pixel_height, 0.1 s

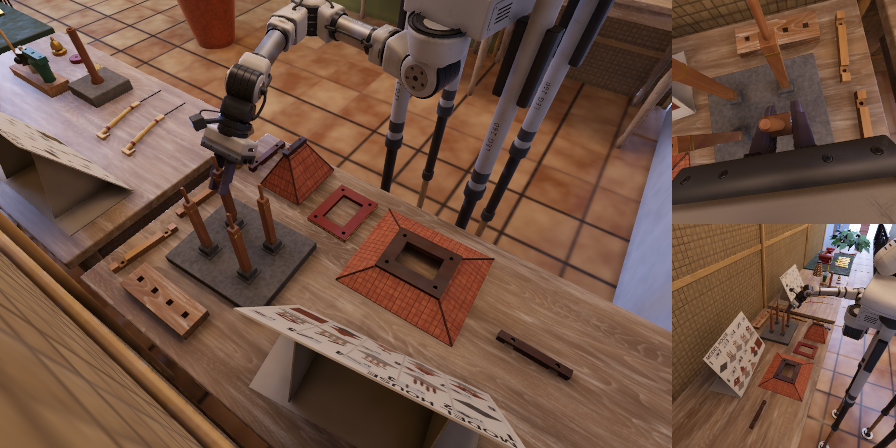R -255 602 582, -33 80 -50, -84 -1 54, 17. Base. Camera 776, 0 78 62, 100 0 0

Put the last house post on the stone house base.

R218187169500500500483 B500500500
